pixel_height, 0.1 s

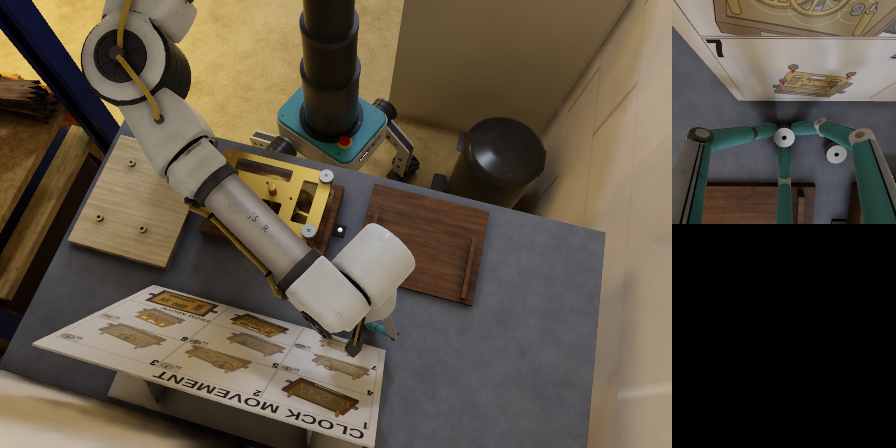R 44 878 189, 0 100 0, -70 0 71, 19, tips 0 -16 199, 14 8 199, -13 8 199. Base. Camera 872, 0 93 38, 100 0 0

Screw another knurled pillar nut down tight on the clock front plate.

R361316000500500500485t500507498i489495496m510494496 B500500500
